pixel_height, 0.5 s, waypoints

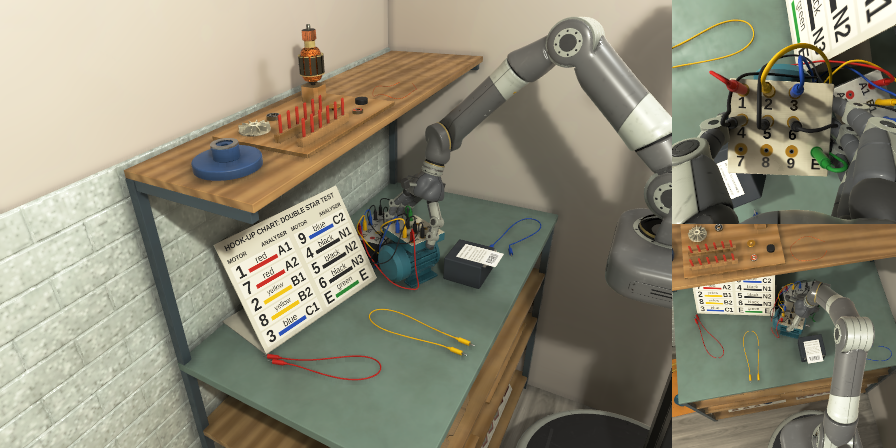R 174 765 1285, -32 92 -21, -54 0 84, 125, tips 0 -79 175, 30 68 179, 0 69 178, -30 68 179. Base. Camera 910, -3 49 87, 100 6 0

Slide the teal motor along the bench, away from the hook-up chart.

R415223147500496500485t500538502i500485501m500485501r500484501 B500500500
